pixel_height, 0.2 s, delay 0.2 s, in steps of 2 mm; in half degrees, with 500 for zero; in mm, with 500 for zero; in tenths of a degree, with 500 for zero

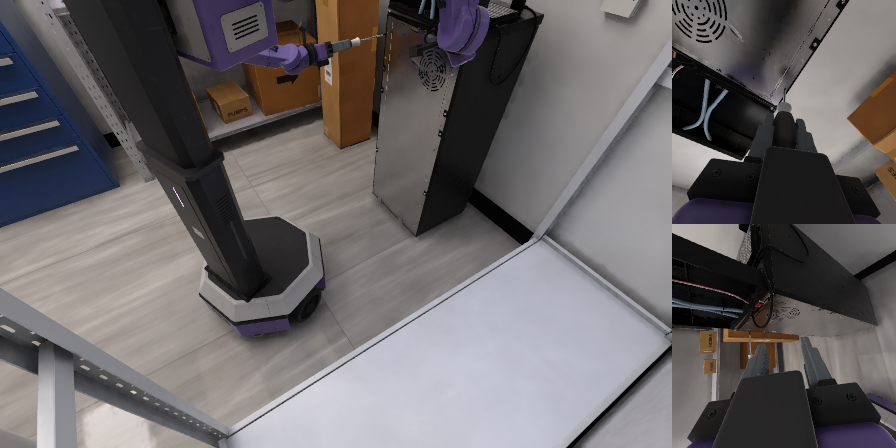R 279 330 844, 23 50 83, 39 74 -55, 47. L 16 456 1233, 86 -1 51, -47 37 80, 29. Base. Camera 1312, -2 76 65, 100 3 0

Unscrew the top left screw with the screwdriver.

R452049491500500500500 L343044428446500469490 B500500500
